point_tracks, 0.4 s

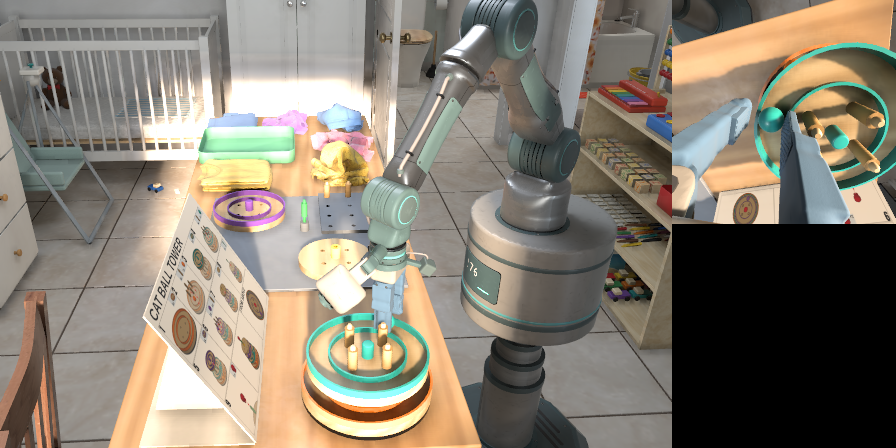R 89 184 1182, -1 88 47, -43 42 -80, 41. Base. Camera 823, 1 -88 -47
0: (385.7, 267.0, 1.126)
1: (388.7, 313.1, 1.206)
2: (376.5, 331.1, 1.158)
base: (0.000, 0.000, 0.000)

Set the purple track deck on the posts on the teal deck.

0: (382.4, 251.2, 1.120)
1: (385.2, 299.3, 1.199)
2: (373.8, 315.3, 1.154)
